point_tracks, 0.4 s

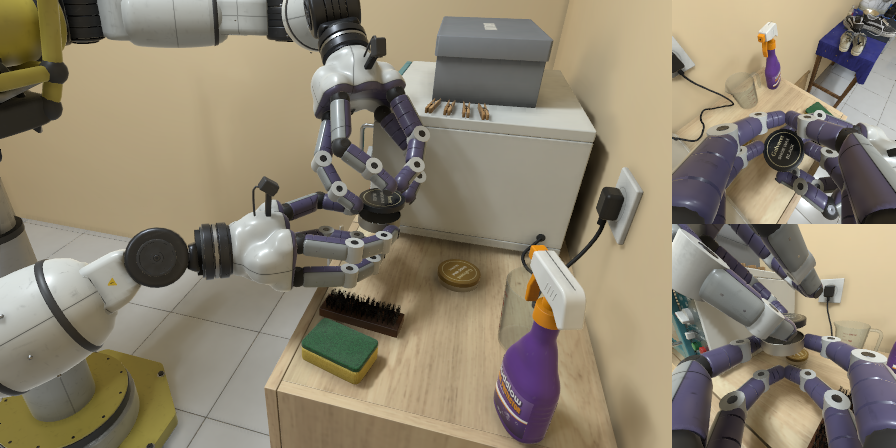R 63 20 762, 95 -8 32, 31 48 -82, 62, tips 29 -46 234, 29 42 234, -29 10 233, -29 -9 233. L 80 -56 707, 26 94 -24, -93 18 -32, 0, tips 29 11 231, 29 -9 231, -29 -47 234, -29 47 234. Camera 501, 1 -86 -51
0: (303.4, 241.6, 0.724)
1: (364.0, 223.3, 0.795)
2: (382.6, 248.0, 0.728)
3: (0.029, -0.046, 0.234)
4: (0.029, 0.042, 0.234)
5: (-0.029, 0.010, 0.233)
6: (-0.029, -0.009, 0.233)
10: (365.5, 119.0, 0.736)
11: (380.8, 188.2, 0.704)
12: (392.4, 186.2, 0.711)
13: (0.029, 0.011, 0.231)
14: (0.029, -0.009, 0.231)
15: (-0.029, -0.047, 0.234)
16: (-0.029, 0.047, 0.234)

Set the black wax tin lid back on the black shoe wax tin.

0: (303.4, 241.6, 0.724)
1: (365.5, 225.3, 0.789)
2: (380.7, 245.5, 0.734)
3: (0.029, -0.023, 0.228)
4: (0.029, 0.009, 0.223)
5: (-0.029, -0.021, 0.217)
6: (-0.029, 0.022, 0.217)
10: (365.5, 119.0, 0.736)
11: (379.7, 188.3, 0.704)
12: (393.5, 186.0, 0.711)
13: (0.029, 0.016, 0.233)
14: (0.029, -0.013, 0.233)
15: (-0.029, -0.043, 0.234)
16: (-0.029, 0.043, 0.234)
